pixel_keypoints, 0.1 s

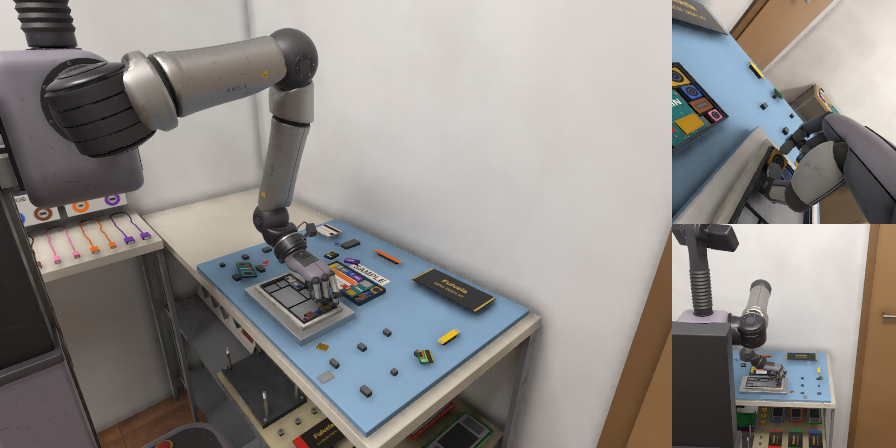R -16 154 764, 23 95 22, 63 3 -78, 9, tips 15 23 91, 15 51 92, 6 38 52, -8 36 47. Base. Camera 486, -2 -92 -40

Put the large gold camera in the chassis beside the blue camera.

R475533502487620496493624505t500507497i501492496m500500500r500500500 B500500500
